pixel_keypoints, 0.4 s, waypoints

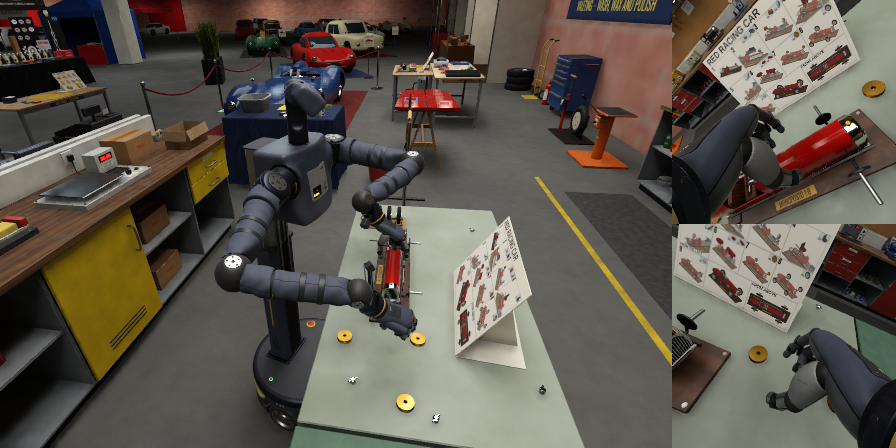R 176 295 1062, 9 66 75, 99 5 -16, 40, tips 15 9 124, 15 84 125, 6 43 74, -10 40 66, -21 39 59. L 195 110 1271, 4 87 48, -98 -5 17, 42, tips 15 -7 124, 15 -86 126, 6 -43 74, -10 -40 66, -21 -39 59. Base. Camera 892, -3 -87 -49

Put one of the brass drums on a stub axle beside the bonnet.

R568632485556684446575687446t500500500i500500500m500500500r500500500l500500500 L557501500548546499563547501t500500500i500500500m500500499r500500500l500500499 B500500500
